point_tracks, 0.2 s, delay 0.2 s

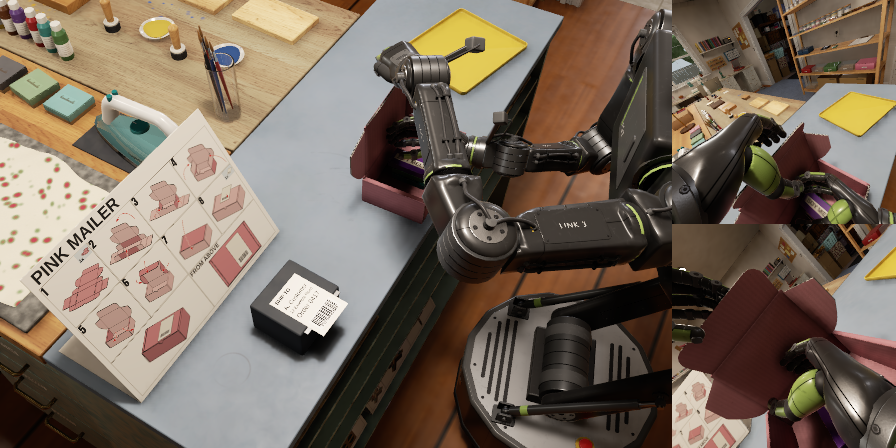R 127 -163 1375, -95 28 -14, -31 -74 60, 52, tips 15 14 124, 21 80 126, 4 80 126, -13 81 122, -28 83 110. L 140 -266 1276, 19 28 94, 46 82 -34, 70, tips 15 -4 124, 21 -90 125, 4 -89 126, -12 -90 122, -27 -90 109. Base. Camera 1955, -1 -61 -79
0: (453.2, 126.8, 1.392)
1: (404.8, 154.4, 1.354)
2: (391.8, 130.5, 1.396)
3: (0.015, 0.014, 0.124)
4: (0.021, 0.080, 0.126)
5: (0.004, 0.080, 0.126)
6: (-0.013, 0.081, 0.122)
7: (-0.028, 0.083, 0.110)
10: (403.8, 47.2, 1.163)
11: (421.8, 99.1, 1.261)
12: (397.8, 63.0, 1.291)
13: (0.015, -0.004, 0.124)
14: (0.021, -0.090, 0.125)
15: (0.004, -0.089, 0.126)
16: (-0.012, -0.090, 0.122)
17: (-0.027, -0.090, 0.109)
base: (0.000, 0.000, 0.000)

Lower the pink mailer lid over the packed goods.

0: (452.4, 129.9, 1.402)
1: (404.2, 155.3, 1.359)
2: (391.5, 131.2, 1.401)
4: (0.021, 0.081, 0.126)
7: (-0.027, 0.083, 0.110)
10: (371.1, 24.9, 1.166)
11: (392.1, 79.7, 1.261)
12: (368.6, 45.1, 1.294)
13: (0.016, -0.004, 0.125)
14: (0.021, -0.089, 0.126)
15: (0.004, -0.090, 0.126)
17: (-0.027, -0.092, 0.109)
